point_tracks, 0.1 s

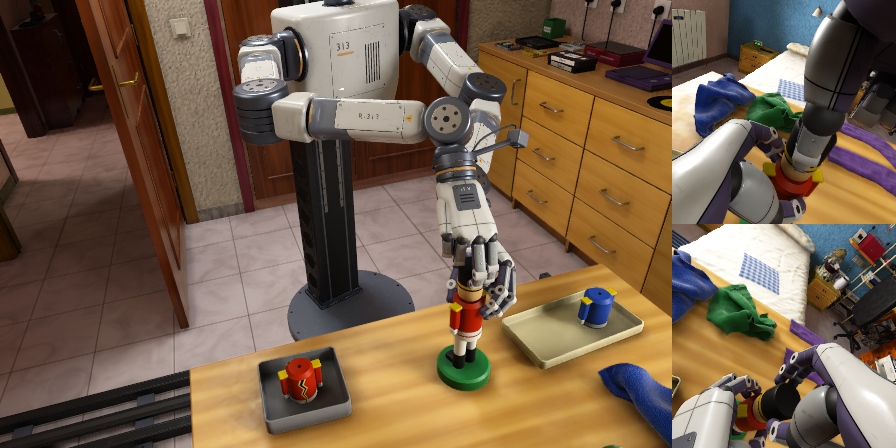R 209 69 760, 8 85 53, 9 52 -85, 37, tips 12 21 124, 24 72 125, 6 73 125, -10 43 56, -22 42 51. L 216 126 799, -46 87 -17, -77 -29 57, 44, tips 15 -16 124, 25 -75 125, 7 -75 126, -10 -43 56, -22 -41 51. Base. Camera 697, -7 -85 -53
0: (477.8, 199.9, 0.696)
1: (466.0, 257.5, 0.784)
2: (478.2, 279.9, 0.736)
3: (0.012, 0.021, 0.124)
4: (0.024, 0.072, 0.125)
5: (0.006, 0.073, 0.125)
6: (-0.010, 0.043, 0.056)
7: (-0.022, 0.042, 0.051)
10: (499.6, 236.1, 0.820)
11: (451.6, 294.2, 0.818)
12: (488.4, 309.4, 0.781)
13: (0.015, -0.016, 0.124)
14: (0.025, -0.075, 0.125)
15: (0.007, -0.075, 0.126)
16: (-0.010, -0.043, 0.056)
17: (-0.022, -0.041, 0.051)
base: (0.000, 0.000, 0.000)

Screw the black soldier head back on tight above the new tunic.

0: (478.3, 195.7, 0.692)
1: (465.7, 252.7, 0.783)
2: (479.5, 278.1, 0.728)
3: (0.013, 0.015, 0.124)
4: (0.024, 0.078, 0.125)
5: (0.006, 0.079, 0.125)
6: (-0.010, 0.042, 0.059)
7: (-0.022, 0.040, 0.053)
10: (499.3, 235.9, 0.820)
11: (448.1, 292.8, 0.821)
12: (491.8, 310.8, 0.777)
13: (0.015, -0.008, 0.124)
14: (0.025, -0.085, 0.125)
15: (0.007, -0.085, 0.126)
16: (-0.010, -0.042, 0.058)
17: (-0.021, -0.041, 0.052)
